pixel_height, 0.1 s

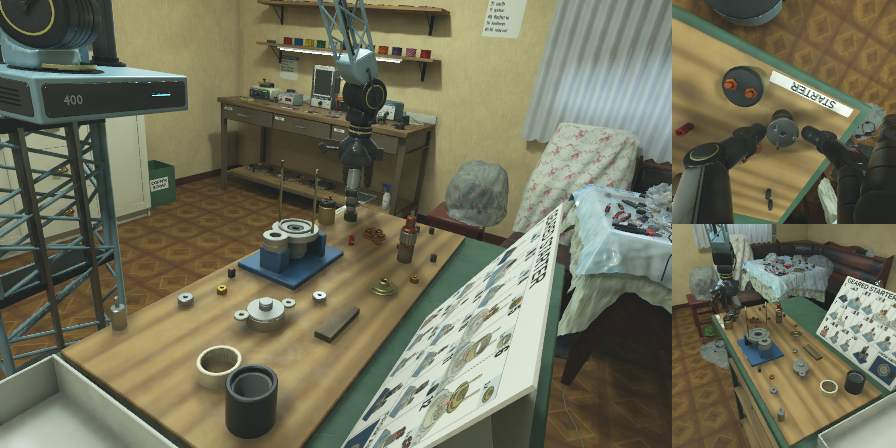R 81 359 1043, 1 100 3, 14 -3 99, 47, tips 0 -37 176, 30 123 158, 0 34 178, -30 123 158. Base. Camera 426, 4 38 92, 100 -10 0

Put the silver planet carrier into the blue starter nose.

R352200067500500500491t500505500i500502499m500495500r500502499 B500500500
